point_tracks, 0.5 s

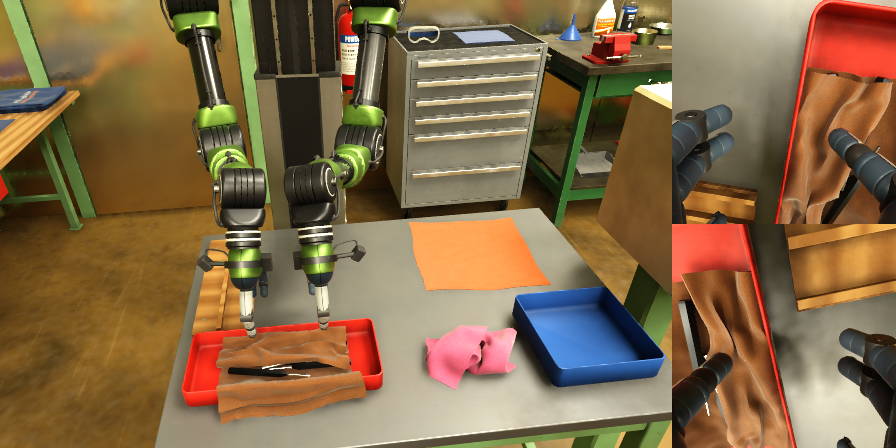R -152 160 932, 4 80 60, 0 -60 80, 80, tips 0 -48 146, 12 49 147, -12 49 147. L -28 152 935, 3 79 61, 13 60 -79, 72, tips 0 43 146, 12 -47 147, -12 -46 147. Base. Camera 1560, -4 -84 -54
0: (244.3, 260.5, 0.859)
1: (250.3, 329.2, 0.892)
2: (257.1, 289.5, 0.972)
3: (0.000, -0.048, 0.146)
4: (0.012, 0.049, 0.147)
5: (-0.012, 0.049, 0.147)
10: (316.7, 256.1, 0.862)
11: (322.6, 322.5, 0.899)
12: (317.4, 286.8, 0.971)
13: (0.000, 0.043, 0.146)
14: (0.012, -0.047, 0.147)
15: (-0.012, -0.046, 0.147)
base: (0.000, 0.000, 0.000)

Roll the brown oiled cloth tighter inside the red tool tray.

0: (240.8, 267.0, 0.844)
1: (247.6, 333.3, 0.882)
2: (253.6, 298.7, 0.950)
3: (0.000, -0.039, 0.146)
4: (0.012, 0.042, 0.147)
5: (-0.012, 0.041, 0.147)
10: (317.4, 262.2, 0.847)
11: (323.2, 328.9, 0.884)
12: (318.1, 294.0, 0.954)
13: (0.000, 0.042, 0.146)
14: (0.012, -0.043, 0.147)
15: (-0.012, -0.042, 0.147)
